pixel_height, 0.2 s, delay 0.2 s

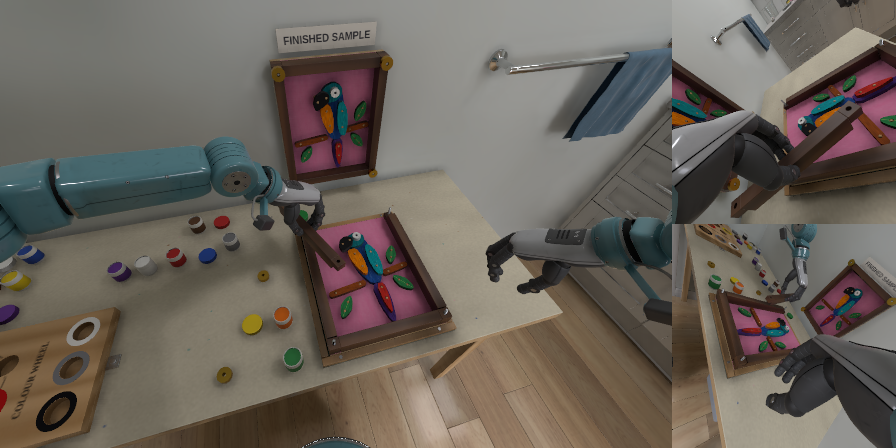R 294 410 236, 0 100 0, -76 0 65, 27, tips 15 26 125, 24 67 126, 6 68 125. L -65 447 386, 1 100 -1, -79 0 -62, 16, tips 16 -32 124, 24 -63 125, 7 -63 125. Base. Head 0 49. Camera 555, 0 75 66, 100 0 0

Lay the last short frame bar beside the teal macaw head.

R510279145500500500501t500499500i500500500m500500500 L326214107501436501485t501492498i500505499m500503499 B500500500 E500500
